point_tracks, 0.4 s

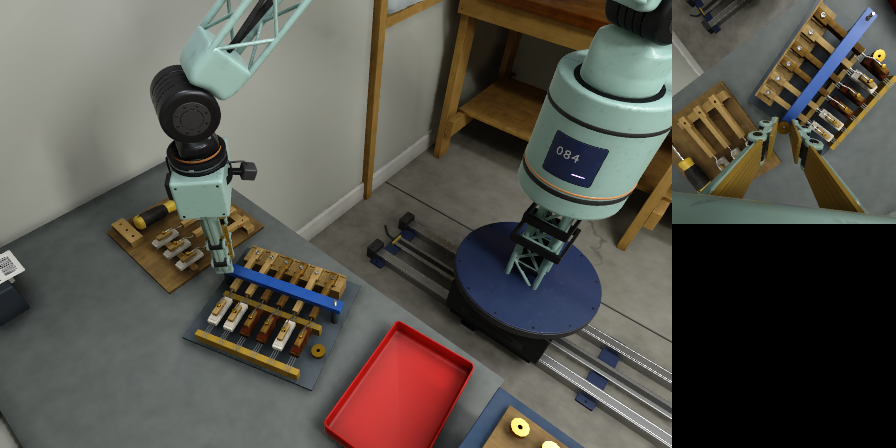R -220 64 901, -1 70 72, 11 71 -69, 24. Base. Camera 785, 1 -70 -72
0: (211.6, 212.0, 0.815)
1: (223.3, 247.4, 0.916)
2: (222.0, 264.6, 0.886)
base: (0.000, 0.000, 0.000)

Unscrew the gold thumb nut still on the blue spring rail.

0: (212.1, 212.0, 0.815)
1: (222.5, 245.4, 0.920)
2: (223.8, 266.7, 0.882)
